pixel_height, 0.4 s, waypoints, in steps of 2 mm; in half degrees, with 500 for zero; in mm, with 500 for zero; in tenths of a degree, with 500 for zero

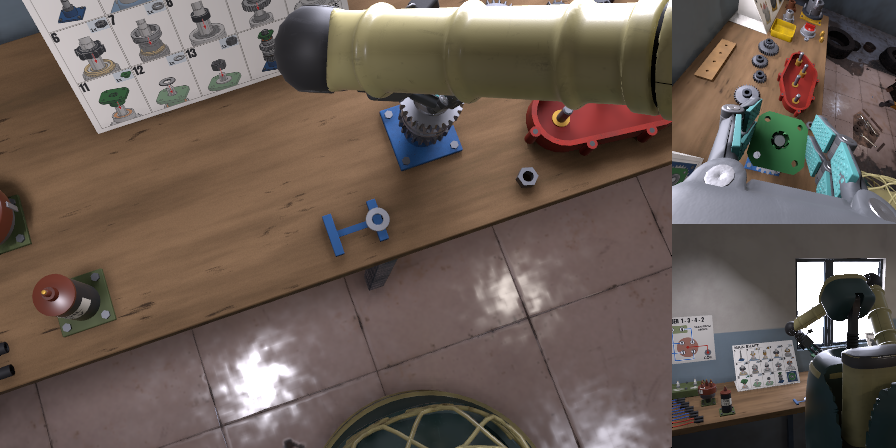R 133 830 362, 67 70 24, 34 -1 -94, 66. Base. Camera 1822, 0 98 20, 100 0 0

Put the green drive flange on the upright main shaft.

R445074484500500500490 B500500500
